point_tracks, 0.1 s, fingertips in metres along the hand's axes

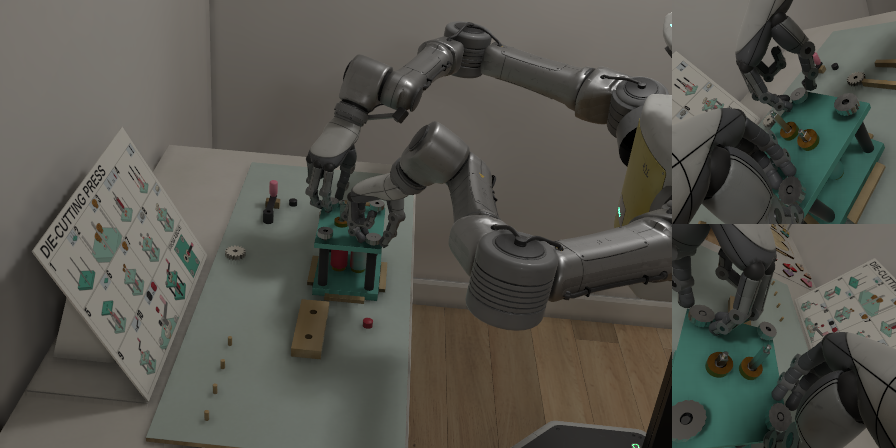R -7 -48 1673, -5 85 53, -61 39 -69, 30, tips 15 28 134, 26 75 136, 6 74 135, -11 44 68. L 67 21 1566, -4 86 51, 85 30 -43, 26, tips 15 -30 133, 26 -74 136, 6 -71 135, -11 -44 69. Base. Camera 958, 5 -86 -51
0: (334.7, 140.5, 1.609)
1: (339.6, 192.7, 1.690)
2: (323.3, 202.6, 1.656)
3 thumb: (0.015, 0.028, 0.134)
4 index: (0.026, 0.075, 0.136)
5 middle: (0.006, 0.074, 0.135)
6 ring: (-0.011, 0.044, 0.068)
10: (377.2, 174.8, 1.505)
11: (384.4, 239.0, 1.556)
12: (361.5, 231.0, 1.576)
13 thumb: (0.015, -0.030, 0.133)
14 index: (0.026, -0.074, 0.136)
15 middle: (0.006, -0.071, 0.135)
16 ring: (-0.011, -0.044, 0.069)
base: (0.000, 0.000, 0.000)

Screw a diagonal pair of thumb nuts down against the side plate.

0: (334.0, 140.0, 1.611)
1: (333.6, 191.3, 1.694)
2: (328.3, 203.5, 1.653)
3 thumb: (0.015, 0.029, 0.135)
4 index: (0.026, 0.072, 0.136)
6 ring: (-0.011, 0.044, 0.072)
10: (377.7, 173.6, 1.506)
11: (385.9, 235.0, 1.566)
12: (359.9, 232.7, 1.569)
13 thumb: (0.016, -0.030, 0.133)
14 index: (0.026, -0.072, 0.136)
15 middle: (0.006, -0.070, 0.135)
16 ring: (-0.011, -0.043, 0.071)
base: (0.000, 0.000, -0.001)
